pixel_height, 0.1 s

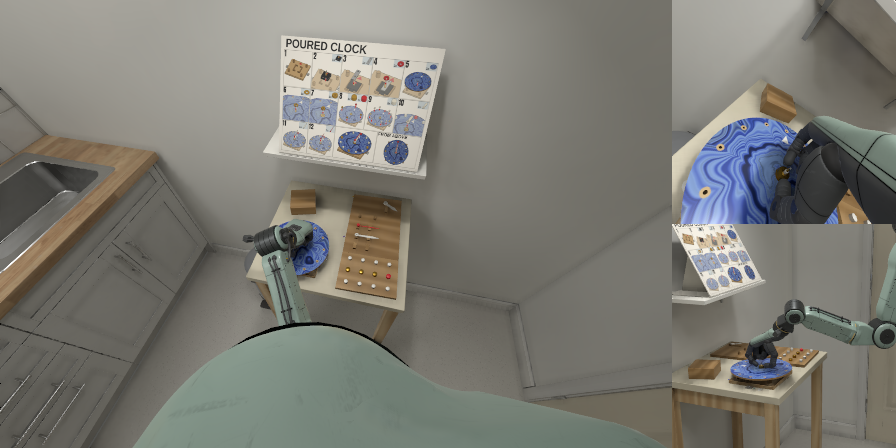R -134 781 499, 2 100 4, 36 -5 93, 11, tips 20 35 128, 24 78 131, 8 52 83, -14 49 74. Base. Head -17 53. Camera 822, 0 80 61, 100 0 0

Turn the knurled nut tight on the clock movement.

R297244042500475500499t501501500i500499500m499501506r500500505 B500500500 E500500
